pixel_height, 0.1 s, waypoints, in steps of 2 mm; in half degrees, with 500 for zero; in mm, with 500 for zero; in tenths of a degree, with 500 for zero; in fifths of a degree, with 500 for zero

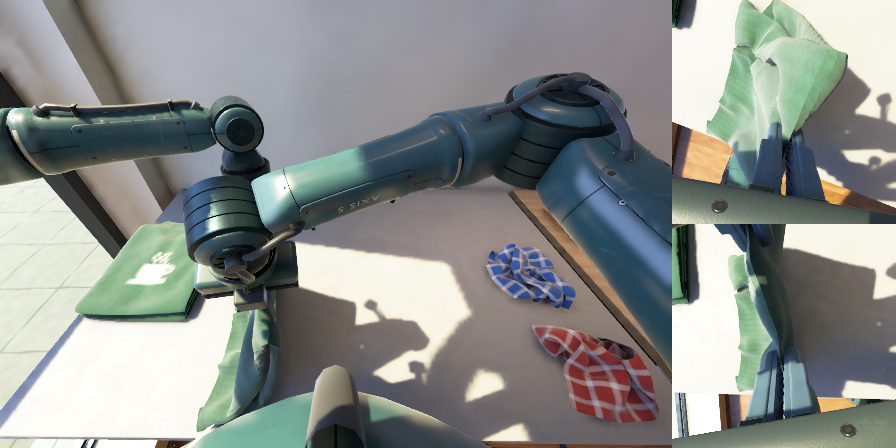R -114 337 228, -11 94 32, 98 5 19, 4. L -135 335 333, -1 100 -6, 98 2 20, 6. Base. Head 0 41. Camera 1405, 0 66 75, 100 0 0

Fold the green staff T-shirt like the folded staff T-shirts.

R247259565503481493497 L235212567502480494494 B500500500 E500504
